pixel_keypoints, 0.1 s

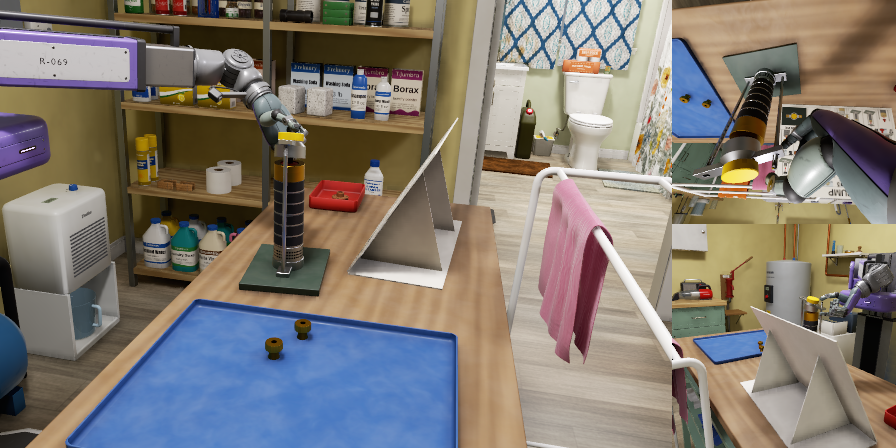R -77 -165 1162, 63 31 -71, 19 83 53, 21, tips 16 19 122, 15 75 123, 6 36 86, -8 31 77, -18 33 68. Base. Camera 503, 5 -94 -34

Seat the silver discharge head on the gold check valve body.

R427353499458361501461385499t500501500i500500500m500500501r500501501l500500502 B500500500
